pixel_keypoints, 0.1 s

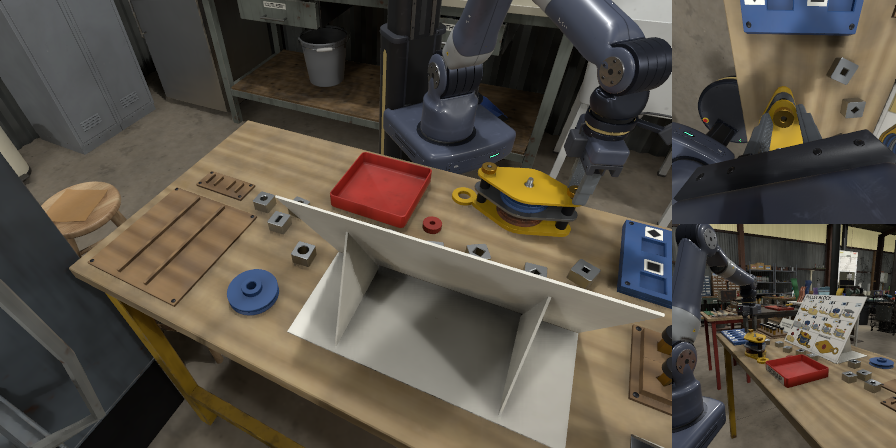R 428 -61 741, 5 71 70, -18 69 -70, 36. Camera 607, -6 -71 -70

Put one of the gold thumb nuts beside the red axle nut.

R765359501736441484741453518
